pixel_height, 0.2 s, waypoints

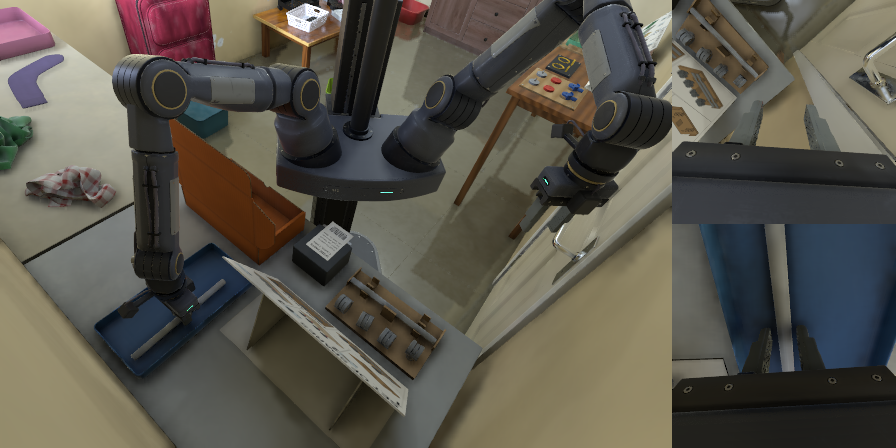R -253 844 397, 0 100 0, -80 0 60, 28. L 442 465 436, 0 100 0, 100 0 9, 46. Base. Camera 868, 10 76 64, 99 -13 0

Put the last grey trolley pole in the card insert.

R181314020500500500500 L540224403500500500500 B500500500
